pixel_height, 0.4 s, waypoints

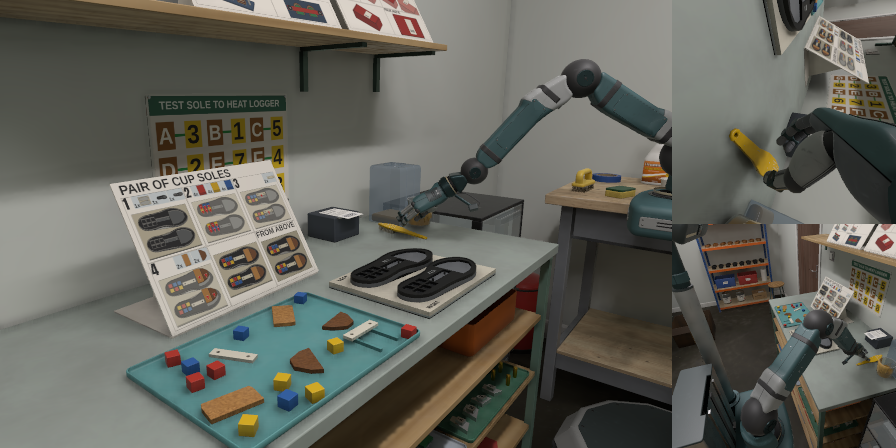R 225 369 1465, -38 69 61, -84 2 -55, 42, tips 15 19 124, 24 75 125, 7 75 125. Base. Camera 422, 0 25 97, 100 0 0

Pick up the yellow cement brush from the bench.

R409230017501500501501t500500500i500501500m500501500 B500500500
